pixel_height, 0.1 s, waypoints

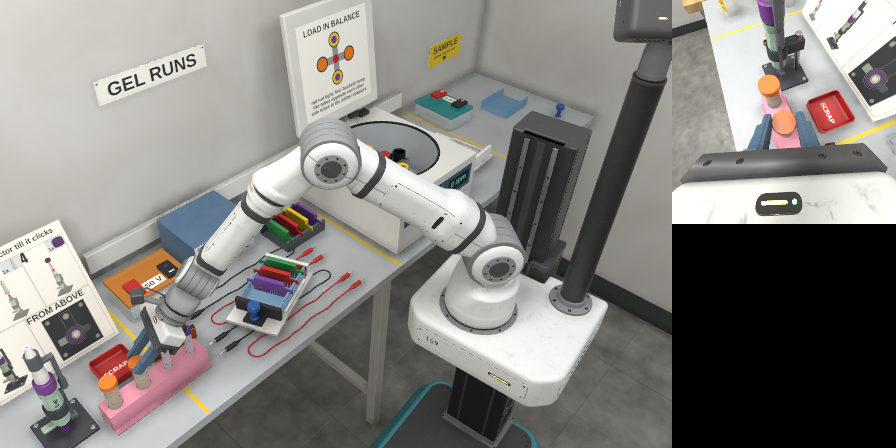R -398 992 778, -60 74 -32, -48 -1 88, 34. Base. Camera 1117, 0 63 78, 100 0 0

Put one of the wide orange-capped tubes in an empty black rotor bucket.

R133350156500500500498 B501500500
